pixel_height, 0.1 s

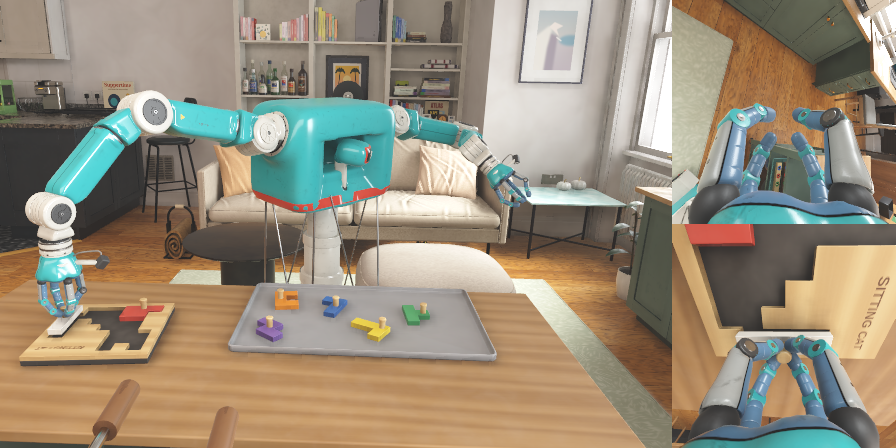R -555 479 1005, -1 100 2, -65 1 -76, 7, tips 0 -10 122, 10 0 122, 0 10 123, -10 0 123. L 573 355 1570, 64 65 -41, 61 -76 -23, 30, tips 0 22 123, 22 0 123, 0 -21 123, -21 0 123. Base. Camera 533, 0 27 96, 100 -2 0

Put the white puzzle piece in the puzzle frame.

R064311049500500500493t500515491i479499487m500477485r523499484 L521198178i500500500m500500500r500500500 B500500500
